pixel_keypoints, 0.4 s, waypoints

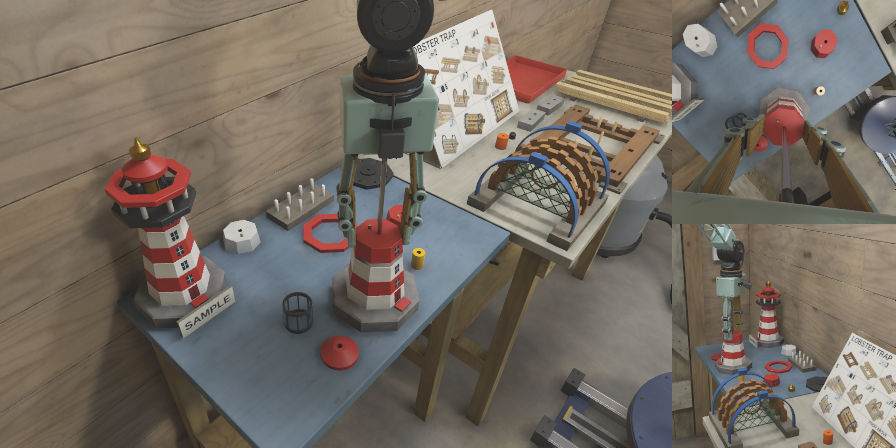R 68 7 766, 1 77 64, 100 -4 3, 74. Camera 664, 0 -77 -64

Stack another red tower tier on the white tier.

R545419508518513508564511507
